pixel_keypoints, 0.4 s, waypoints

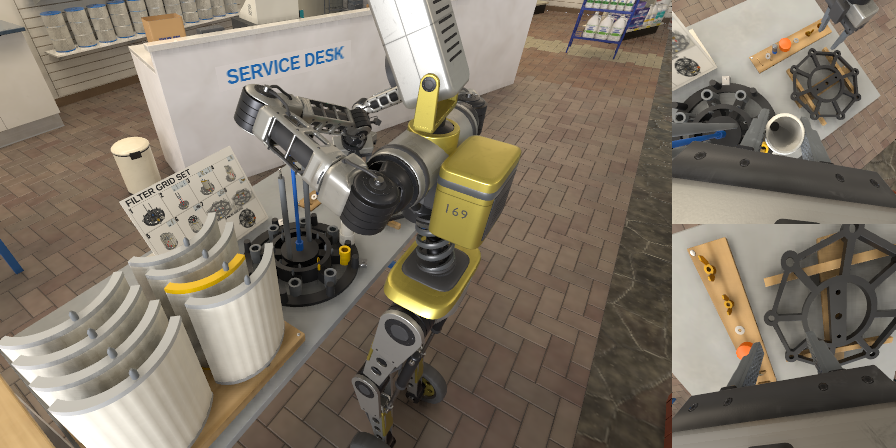R 96 -256 1518, 1 77 63, 81 37 -46, 60. L 37 -185 1165, -8 32 94, 99 -10 12, 41. Base. Camera 887, 0 -77 -63

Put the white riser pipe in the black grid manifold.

L516380504519409503503412504 B500500500
